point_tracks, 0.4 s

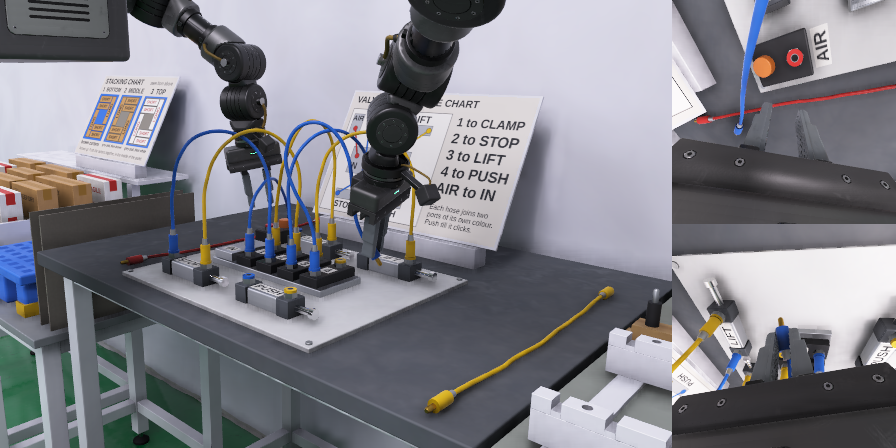R 58 35 994, -10 85 53, -55 40 -74, 14. L -161 -52 1351, 13 93 33, -94 22 -25, 30. Camera 345, 1 -97 -23
0: (382.3, 177.6, 0.931)
1: (377.3, 240.5, 1.006)
2: (366.4, 249.6, 0.981)
10: (250.0, 143.6, 1.311)
11: (248.3, 200.9, 1.345)
12: (270.9, 196.1, 1.357)

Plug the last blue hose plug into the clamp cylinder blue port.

0: (317.7, 184.6, 0.897)
1: (299.1, 240.6, 0.980)
2: (289.1, 244.1, 0.967)
10: (278.0, 150.6, 1.368)
11: (270.5, 195.5, 1.443)
12: (292.2, 194.5, 1.446)
